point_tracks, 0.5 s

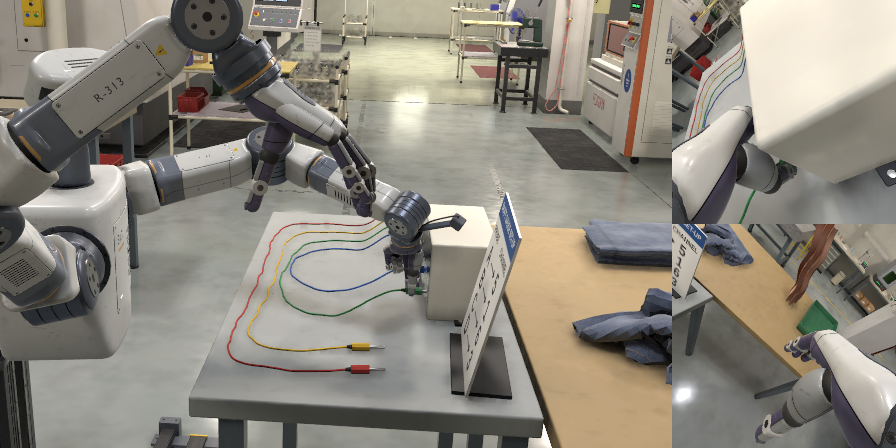R -31 -25 896, -3 95 30, 99 0 11, 96, tips 15 -12 123, 21 106 124, 4 106 125, -13 107 122, -28 104 102. L 160 134 1752, 4 95 31, 1 31 -95, 8, tips 14 -33 124, 25 -56 125, 10 -57 125, -10 -43 56, -22 -41 51. Base. Camera 1562, 3 -95 -30
0: (309.1, 89.8, 0.859)
1: (252.9, 200.3, 0.889)
2: (359.3, 200.4, 0.902)
3: (0.015, -0.012, 0.123)
4: (0.021, 0.106, 0.124)
5: (0.004, 0.106, 0.125)
6: (-0.013, 0.107, 0.122)
7: (-0.028, 0.104, 0.102)
10: (409.5, 232.5, 1.715)
11: (411.1, 288.5, 1.739)
12: (409.8, 283.4, 1.766)
13: (0.014, -0.033, 0.124)
14: (0.025, -0.056, 0.125)
15: (0.010, -0.057, 0.125)
16: (-0.010, -0.043, 0.056)
17: (-0.022, -0.041, 0.051)
base: (0.000, 0.000, 0.000)

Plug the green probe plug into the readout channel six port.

0: (311.3, 91.0, 0.859)
1: (254.9, 201.4, 0.889)
2: (361.3, 201.6, 0.902)
10: (414.5, 233.3, 1.711)
11: (415.9, 288.7, 1.739)
12: (414.9, 285.1, 1.758)
13: (0.022, -0.066, 0.109)
14: (0.021, -0.040, 0.118)
15: (0.005, -0.041, 0.116)
16: (-0.010, -0.042, 0.056)
17: (-0.022, -0.041, 0.050)
